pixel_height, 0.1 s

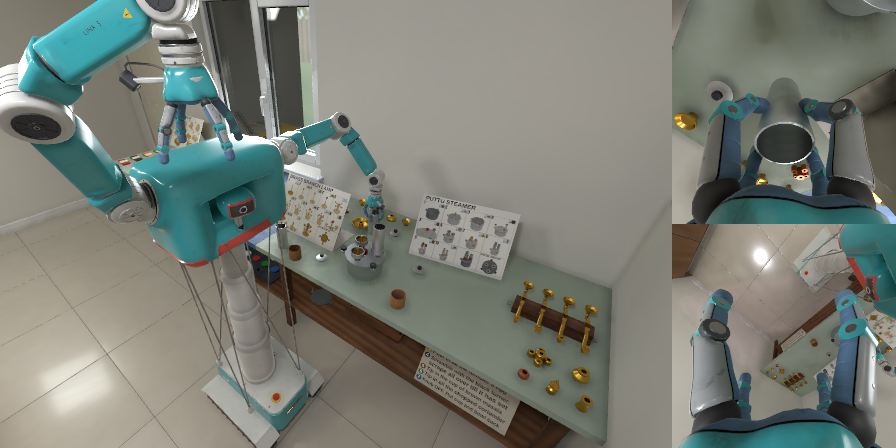R -233 183 532, 0 100 0, 61 0 79, 126, tips 0 -73 123, 72 0 123, 0 72 123, -72 0 123. L 186 820 1310, 1 100 1, -48 1 -88, 44, tips 0 30 122, 30 0 123, 0 -28 122, -28 0 122. Base. Camera 970, 0 55 84, 100 0 0

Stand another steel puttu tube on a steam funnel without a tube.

R203144787500500500500t500500500i500500500m500500500r500500500 L372208201500496500485t500473486i463500478m500537477r537500478
